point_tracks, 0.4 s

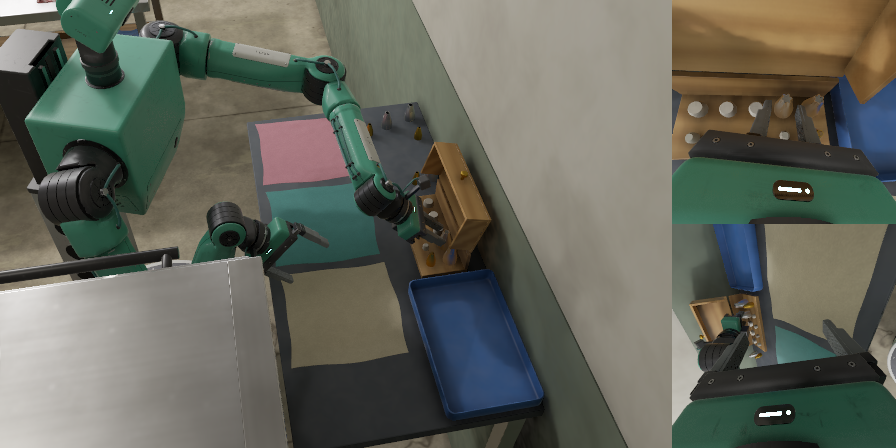R -66 78 1439, 71 36 60, -65 66 38, 110. L 242 23 1586, 75 41 52, 3 76 -64, 35. Base. Camera 2126, 0 -66 -75
0: (260.5, 239.8, 1.368)
1: (323.8, 239.5, 1.415)
2: (285.3, 278.4, 1.464)
10: (401.8, 211.6, 1.524)
11: (438.9, 241.9, 1.568)
12: (435.9, 223.8, 1.604)
base: (0.000, 0.000, 0.000)

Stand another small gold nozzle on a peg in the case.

0: (260.5, 239.7, 1.368)
1: (323.8, 239.5, 1.415)
2: (285.3, 278.3, 1.464)
10: (379.9, 191.9, 1.522)
11: (417.8, 223.7, 1.564)
12: (415.1, 204.4, 1.603)
